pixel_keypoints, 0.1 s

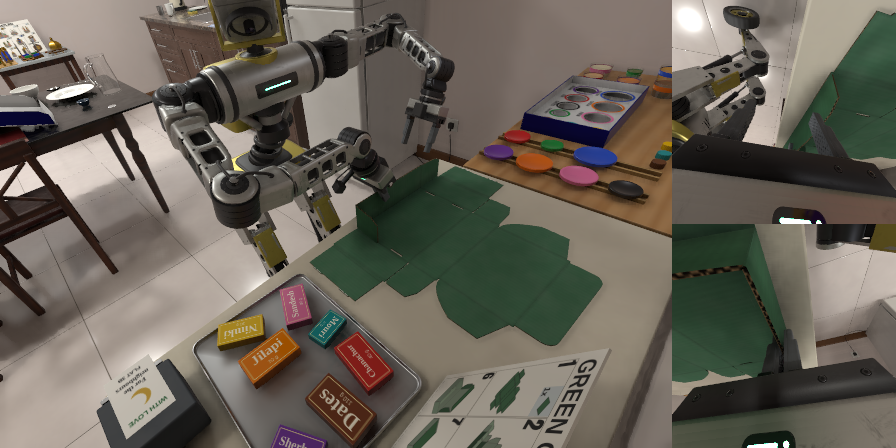R 126 -75 929, 41 49 77, -64 -44 63, 3. L 238 -238 1042, -23 89 39, 65 44 -63, 75. Base. Camera 604, -10 -76 -64

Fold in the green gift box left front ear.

R531415501548459503544455498 L592333516591401516567386515 B500500500
